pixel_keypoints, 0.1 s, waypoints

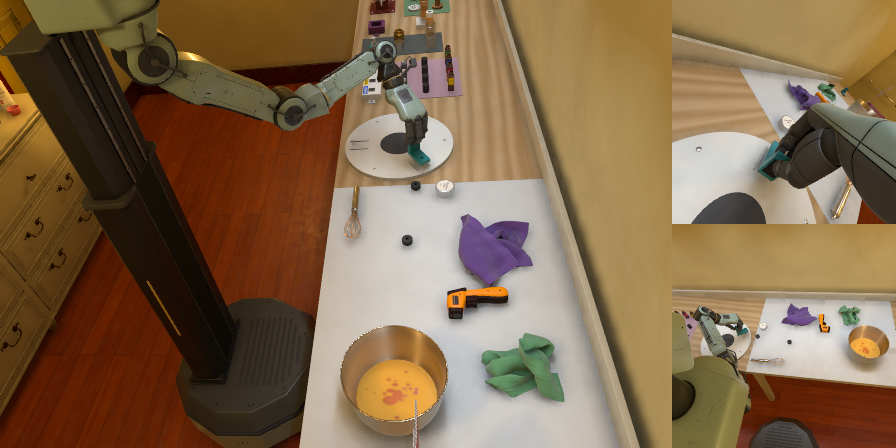R 241 -268 1641, 15 71 69, 46 57 -69, 6, tips 19 42 148, 27 67 150, 5 67 150, -16 62 146. Base. Camera 1074, -14 -70 -70

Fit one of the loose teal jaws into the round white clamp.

R575320502576368500579372504t499516494i500489496m501494497 B500500500
